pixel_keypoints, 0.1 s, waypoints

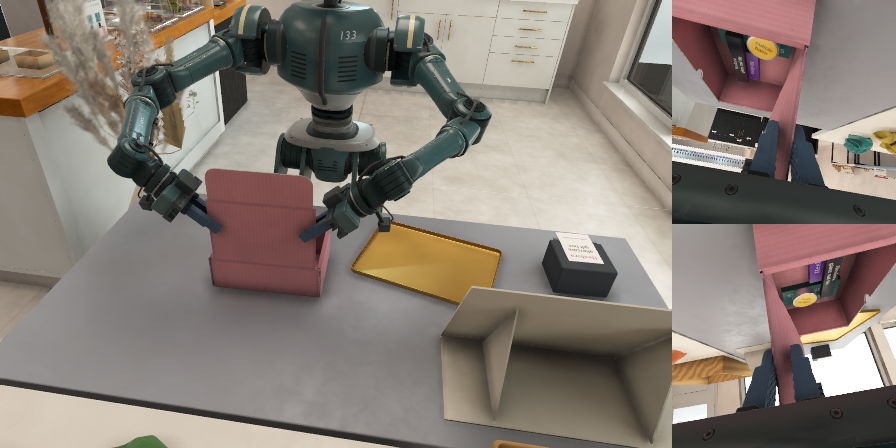R -245 -1 972, 74 60 29, 11 -54 83, 16. L -58 17 956, -78 47 42, -12 55 -83, 14. Base. Camera 720, 3 -83 -56

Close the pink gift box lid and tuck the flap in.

R318440504363504501371487506 L533471497484522493487505499 B499501500
